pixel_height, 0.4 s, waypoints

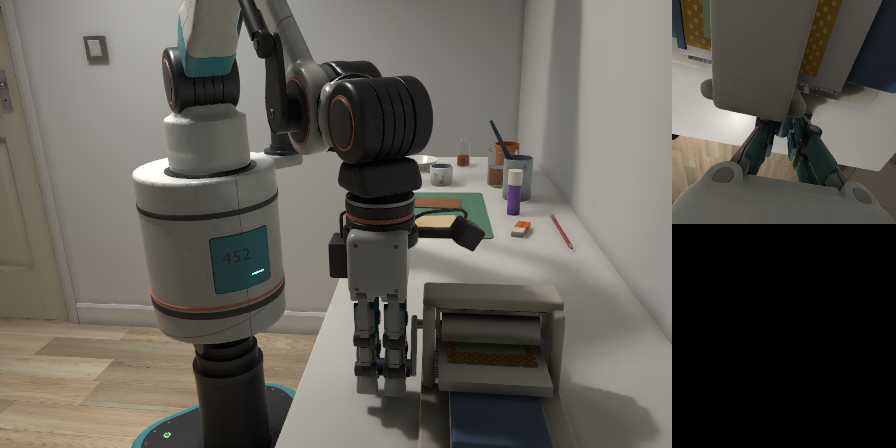R 33 326 499, 0 100 1, -17 1 -99, 17. Camera 361, -1 32 95, 100 4 0

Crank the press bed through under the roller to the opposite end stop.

R379328088500500500494
